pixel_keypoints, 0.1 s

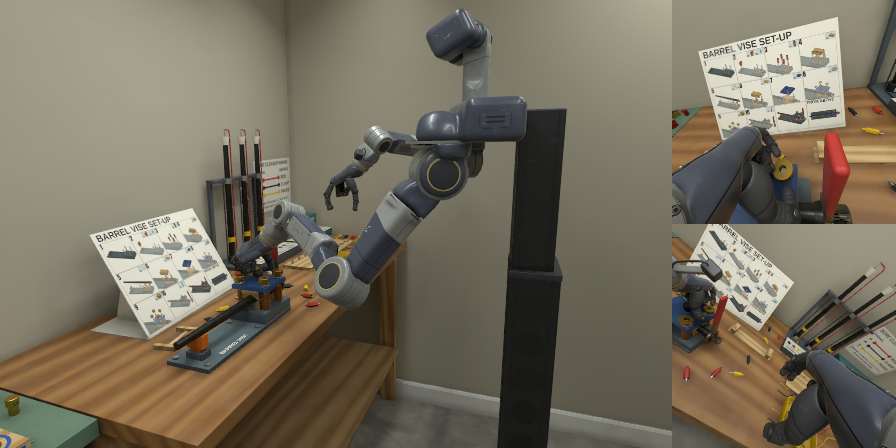R 21 -57 1415, 2 98 20, -93 -6 37, 69, tips 15 5 125, 24 89 126, 6 89 126, -10 40 66, -21 39 59. L -235 139 1277, 1 82 58, 100 -2 1, 27, tips 16 -17 107, 16 -76 107, 6 -44 74, -10 -40 66, -21 -39 60. Base. Camera 501, -2 -98 -20

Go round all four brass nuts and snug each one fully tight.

R505416500t500500500i500500500m500500500r500500500l500500500 L413521500426570500412570500t501494500i501505500m500500500l500500500 B500500500
